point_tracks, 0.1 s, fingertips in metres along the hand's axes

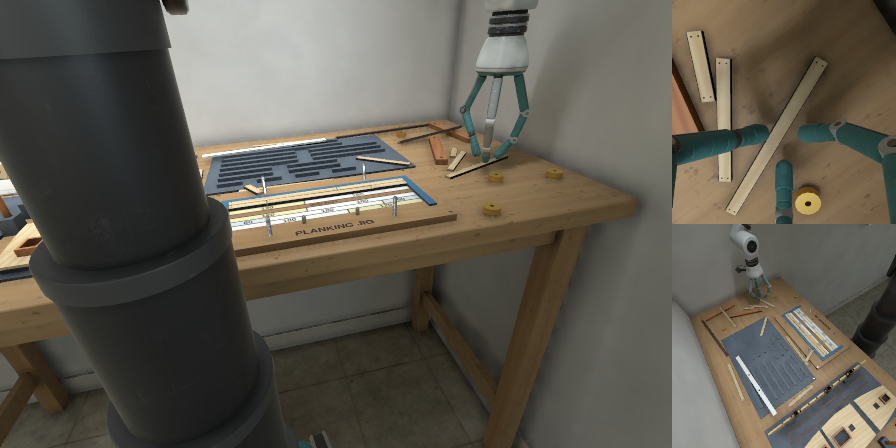R 296 -138 670, 6 87 49, 55 38 -74, 28, tips 0 -21 199, 18 10 200, -17 10 199. Base. Camera 1070, -6 -87 -49
0: (496.6, 87.1, 0.611)
1: (475.4, 149.7, 0.688)
2: (497.2, 155.3, 0.652)
3 thumb: (0.000, -0.021, 0.199)
4 index: (0.018, 0.010, 0.200)
5 middle: (-0.017, 0.010, 0.199)
base: (0.000, 0.000, 0.000)

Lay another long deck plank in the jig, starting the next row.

0: (495.5, 93.9, 0.616)
1: (474.2, 155.1, 0.694)
2: (496.1, 161.1, 0.658)
3 thumb: (0.000, -0.022, 0.199)
4 index: (0.017, 0.010, 0.199)
